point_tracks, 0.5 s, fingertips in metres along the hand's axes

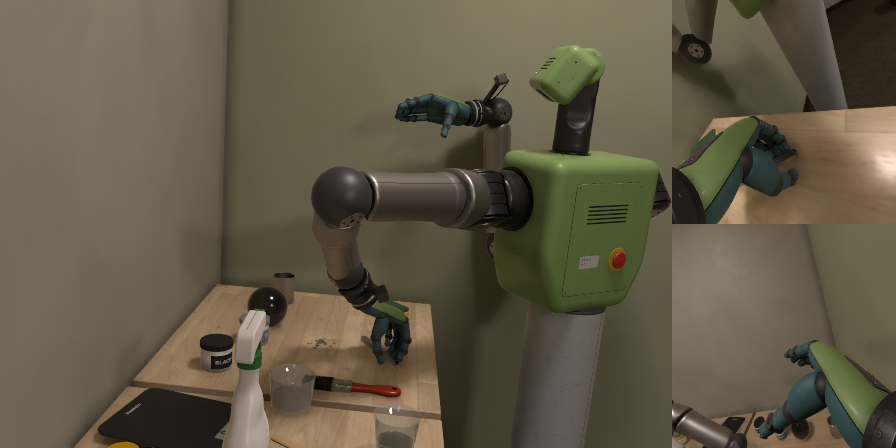R 199 -237 1588, -58 52 -63, -79 -55 28, 96, tips 15 -12 123, 21 106 124, 4 106 125, -13 107 122, -28 104 102. L 113 277 1463, -1 98 18, -85 8 -52, 28, tips 16 -25 124, 21 -68 125, 4 -68 125, -12 -69 122, -28 -71 109. Camera 607, 6 -97 -23
0: (447.3, 97.9, 1.664)
1: (443.4, 132.0, 1.572)
2: (401.4, 106.4, 1.604)
3 thumb: (0.015, -0.012, 0.123)
4 index: (0.021, 0.106, 0.124)
5 middle: (0.004, 0.106, 0.125)
6 ring: (-0.013, 0.107, 0.122)
7 little: (-0.028, 0.104, 0.102)
10: (390.3, 299.9, 1.442)
11: (379.4, 357.1, 1.451)
12: (398.0, 352.9, 1.476)
13 thumb: (0.016, -0.025, 0.124)
14 index: (0.021, -0.068, 0.125)
15 middle: (0.004, -0.068, 0.125)
16 ring: (-0.012, -0.069, 0.122)
17 little: (-0.028, -0.071, 0.109)

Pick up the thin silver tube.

0: (447.1, 97.9, 1.664)
1: (443.1, 132.0, 1.572)
2: (401.2, 106.4, 1.605)
10: (383.3, 291.5, 1.475)
11: (373.4, 347.4, 1.485)
12: (391.7, 343.3, 1.509)
13 thumb: (0.015, -0.025, 0.125)
14 index: (0.021, -0.069, 0.125)
17 little: (-0.028, -0.072, 0.109)
